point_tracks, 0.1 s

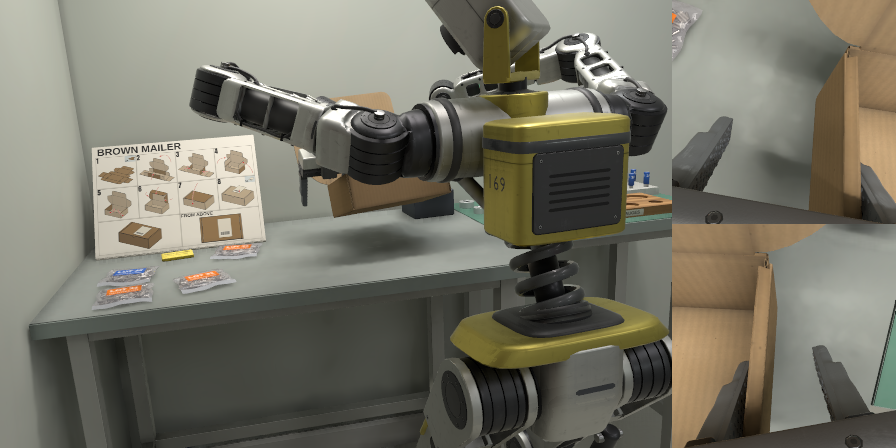R 238 -106 1427, -1 88 48, 82 -27 51, 47. L -27 -61 1345, -3 80 60, 96 -13 23, 82. Base. Camera 386, -7 -97 -23
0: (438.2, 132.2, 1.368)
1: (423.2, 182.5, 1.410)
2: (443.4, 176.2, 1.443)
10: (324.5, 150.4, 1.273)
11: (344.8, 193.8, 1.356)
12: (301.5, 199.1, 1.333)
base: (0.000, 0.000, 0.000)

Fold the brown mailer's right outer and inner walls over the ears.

0: (439.4, 130.7, 1.373)
1: (427.6, 181.3, 1.415)
2: (446.3, 174.3, 1.447)
10: (317.8, 152.3, 1.271)
11: (338.2, 196.3, 1.354)
12: (293.3, 201.5, 1.327)
